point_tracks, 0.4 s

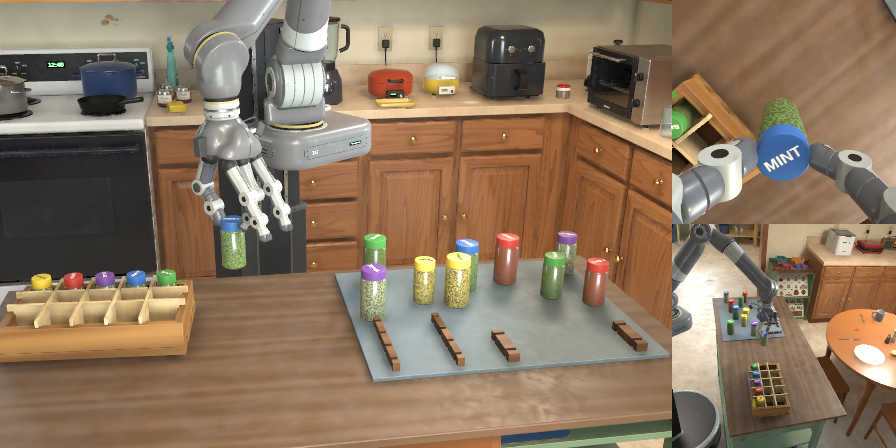R -181 -12 1291, 4 94 32, 82 15 -55, 33, tips 0 -30 175, 30 95 176, 0 26 178, -30 100 175. Base. Camera 660, 0 -94 -35
0: (224.2, 148.1, 1.252)
1: (219.3, 213.6, 1.305)
2: (242.0, 218.2, 1.276)
3: (0.000, -0.030, 0.175)
4: (0.030, 0.095, 0.176)
5: (0.000, 0.026, 0.178)
6: (-0.030, 0.100, 0.175)
base: (0.000, 0.000, 0.000)

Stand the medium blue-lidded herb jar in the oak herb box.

0: (153.3, 149.5, 1.253)
1: (153.6, 215.5, 1.302)
2: (168.7, 219.0, 1.281)
3: (0.000, -0.014, 0.171)
5: (0.000, 0.003, 0.170)
6: (-0.030, 0.099, 0.175)
